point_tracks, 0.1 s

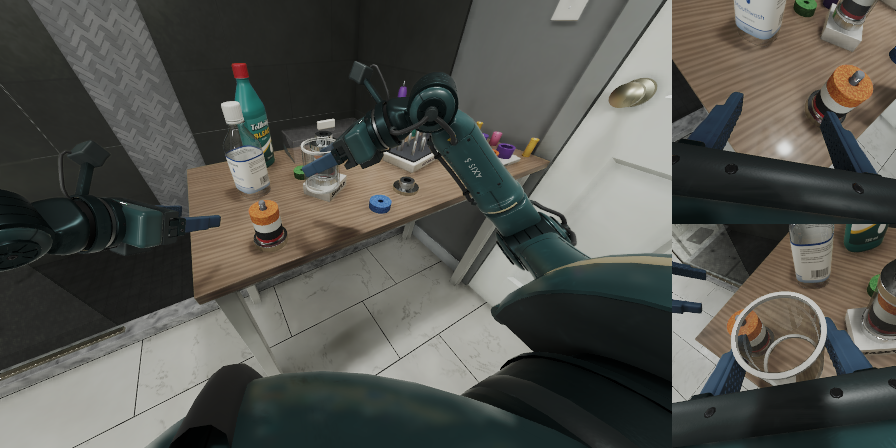R -32 -121 428, -78 21 59, 36 -62 70, 70. L -258 -14 405, 28 -10 96, 94 21 -25, 80. Base. Head -23 42. Camera 373, 0 -74 -67
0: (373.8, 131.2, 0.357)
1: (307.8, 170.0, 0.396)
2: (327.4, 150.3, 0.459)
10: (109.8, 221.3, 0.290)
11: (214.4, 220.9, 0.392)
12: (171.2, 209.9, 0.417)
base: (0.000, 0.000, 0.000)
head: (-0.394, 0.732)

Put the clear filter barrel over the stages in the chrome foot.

0: (345.6, 133.1, 0.346)
1: (280.5, 174.9, 0.378)
2: (298.8, 154.7, 0.438)
10: (109.6, 221.3, 0.290)
11: (214.4, 220.9, 0.392)
12: (171.2, 209.8, 0.417)
